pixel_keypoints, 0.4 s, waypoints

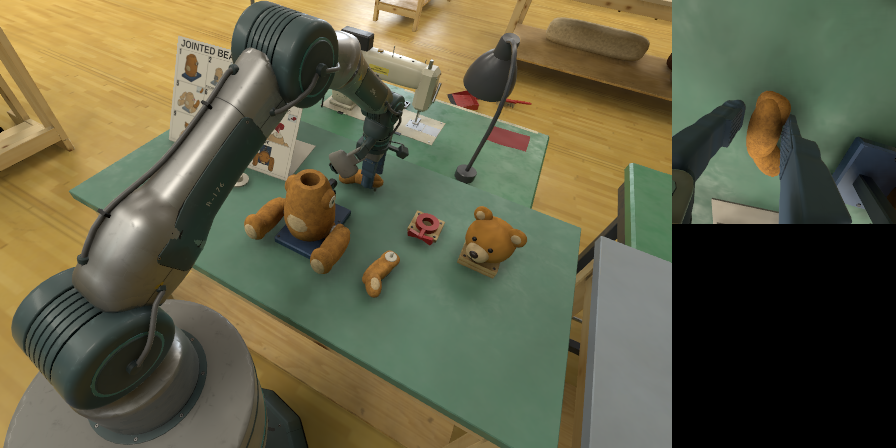R 90 -118 981, -6 59 80, -50 68 -54, 48. Base. Camera 1551, 6 -65 -75

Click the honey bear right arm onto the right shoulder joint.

R534386503537425500526448501 B500500500
